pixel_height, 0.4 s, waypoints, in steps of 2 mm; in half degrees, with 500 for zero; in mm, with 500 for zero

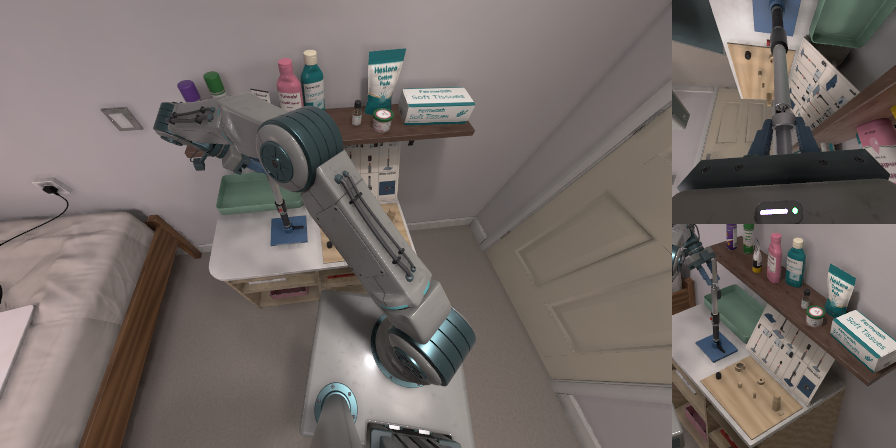R -201 465 493, 63 75 23, -34 0 94, 32. Camera 1534, 0 84 54, 100 0 0

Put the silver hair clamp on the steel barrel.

R273186490500500500468
